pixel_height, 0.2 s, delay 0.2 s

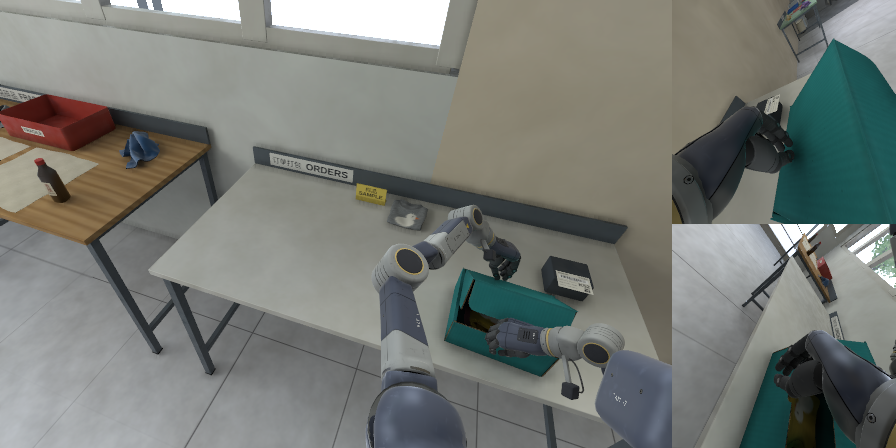R 443 806 443, 1 96 27, -91 -11 41, 3, tips 15 38 124, 21 56 126, 4 56 126, -12 57 122, -34 55 109. L 503 747 643, 17 98 -8, -98 17 -4, 3, tips 15 -38 125, 21 -56 126, 4 -56 125, -13 -56 122, -27 -59 109. Base. Camera 923, 2 66 75, 100 -4 0

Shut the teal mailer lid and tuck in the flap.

R497350117500500500501t500500500i500500500m500500500r500501500l498498499 L500280174500500500501t500501500i500500500m500500499r500500500l500500500 B500500500
